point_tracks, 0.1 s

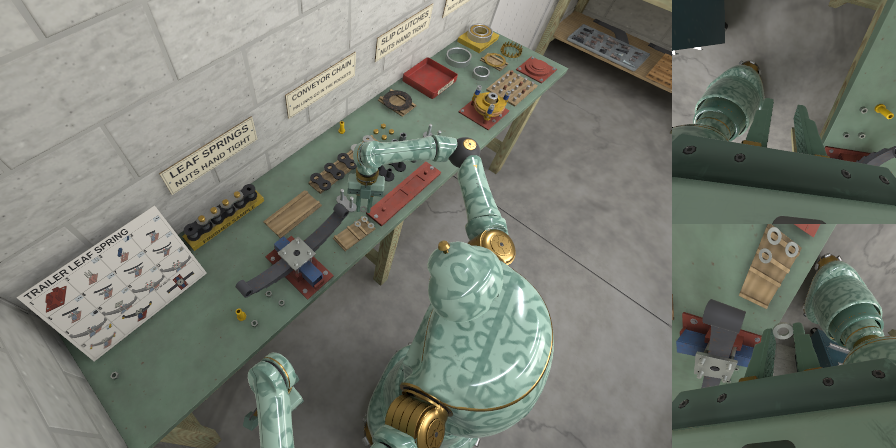R 91 -53 1301, -3 71 70, 99 9 -6, 23. L -125 409 950, 0 53 85, -68 -62 38, 27. Base. Camera 1268, 0 -53 -85
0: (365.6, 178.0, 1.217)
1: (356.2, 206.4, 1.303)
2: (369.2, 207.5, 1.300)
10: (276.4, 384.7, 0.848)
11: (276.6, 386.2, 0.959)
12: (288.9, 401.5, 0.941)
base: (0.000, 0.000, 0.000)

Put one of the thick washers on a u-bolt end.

0: (352.8, 177.9, 1.187)
1: (347.2, 207.2, 1.272)
2: (353.5, 208.0, 1.270)
10: (276.2, 384.8, 0.848)
11: (276.5, 386.2, 0.959)
12: (288.8, 401.5, 0.941)
